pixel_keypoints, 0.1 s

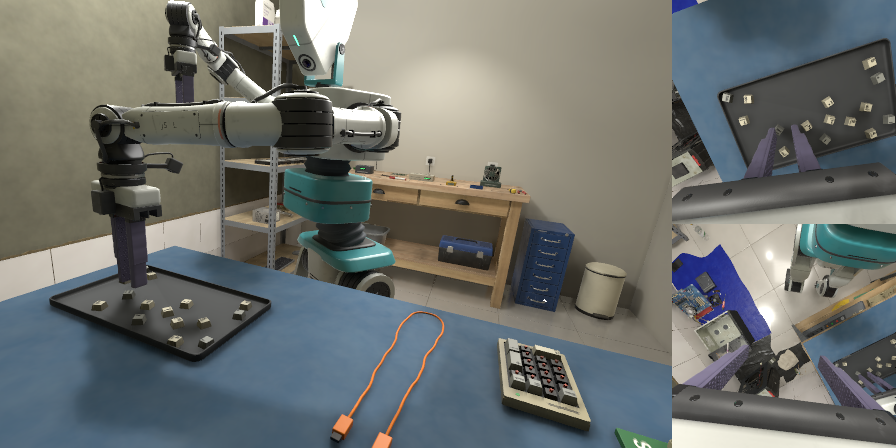R -414 -283 946, -8 97 25, 51 25 -83, 128. L -362 94 614, -6 97 25, 85 18 -50, 29. Camera 316, 8 -97 -25

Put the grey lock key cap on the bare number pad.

R348275500346345500353345500 L287483506300585506285575505
